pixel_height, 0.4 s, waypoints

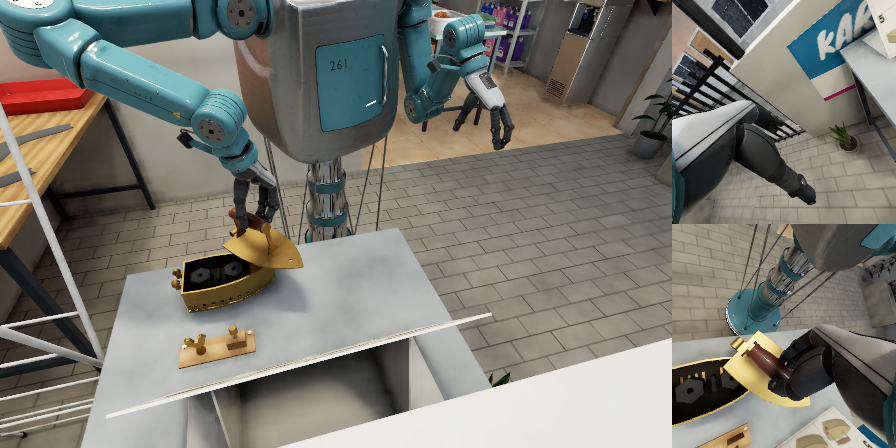R -171 445 535, -19 92 -35, 56 40 72, 20, tips 15 30 124, 21 66 126, 4 64 126. L 330 377 766, 0 100 0, -60 0 80, 96, tips 15 12 123, 21 -106 124, 4 -106 125. Base. Camera 618, -1 65 76, 100 1 0

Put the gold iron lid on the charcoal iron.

R219225176494442496485t500511497i499490497m500494498 L476134241 B500500500
